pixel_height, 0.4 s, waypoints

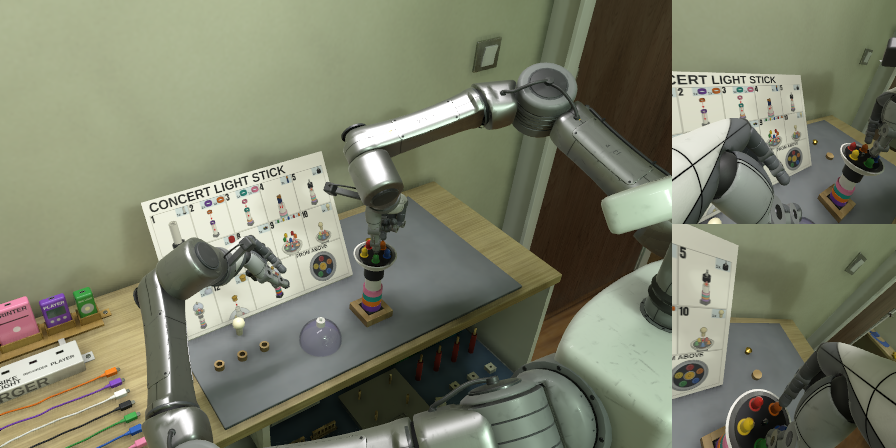R 109 774 1005, -1 100 -2, 38 2 92, 16, tips 15 29 134, 16 74 137, 7 47 80, -11 43 71. L -82 771 888, 69 71 16, 22 0 -98, 12, tips 15 -31 134, 16 -71 136, 7 -47 80, -11 -43 72. Base. Camera 986, 2 59 81, 100 -3 0

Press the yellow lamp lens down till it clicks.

R378238216501454500501t500500501i500499499m500499499r500500500 L280274215500500500499t500500500i500500500m500500500r500500499 B500500500
